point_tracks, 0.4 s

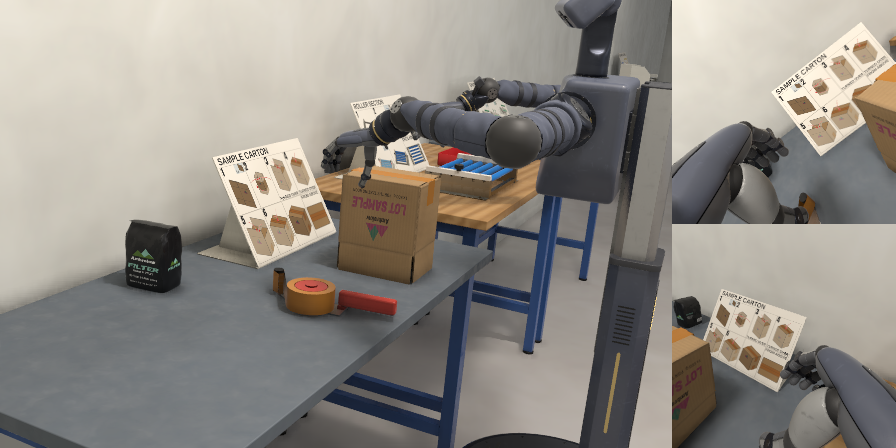R 266 -243 2274, -36 91 -18, -92 -32 20, 66, tips 15 6 124, 21 88 126, 4 88 126, -12 88 122, -27 86 110. L 28 -112 1795, -24 85 46, 77 46 -44, 63, tips 15 -8 125, 21 -85 126, 4 -86 125, -12 -87 122, -28 -88 109. Base. Camera 1446, 7 -96 -27
0: (442.8, 99.8, 2.296)
1: (443.1, 141.9, 2.265)
2: (414.2, 132.7, 2.283)
3: (0.015, 0.006, 0.124)
4: (0.021, 0.088, 0.126)
5: (0.004, 0.088, 0.126)
6: (-0.012, 0.088, 0.122)
7: (-0.027, 0.086, 0.110)
10: (361.4, 124.4, 1.740)
11: (362.1, 181.2, 1.777)
12: (333.3, 165.2, 1.813)
13: (0.015, -0.008, 0.125)
14: (0.021, -0.085, 0.126)
15: (0.004, -0.086, 0.125)
16: (-0.012, -0.087, 0.122)
17: (-0.028, -0.088, 0.109)
base: (0.000, 0.000, 0.000)

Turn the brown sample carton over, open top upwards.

0: (442.5, 108.9, 2.293)
1: (441.8, 146.9, 2.236)
2: (412.8, 136.8, 2.255)
3: (0.015, 0.006, 0.125)
6: (-0.012, 0.089, 0.122)
7: (-0.028, 0.090, 0.109)
10: (358.5, 131.7, 1.726)
11: (368.4, 182.8, 1.791)
12: (339.0, 167.0, 1.824)
13: (0.015, -0.007, 0.125)
base: (0.000, 0.000, 0.001)
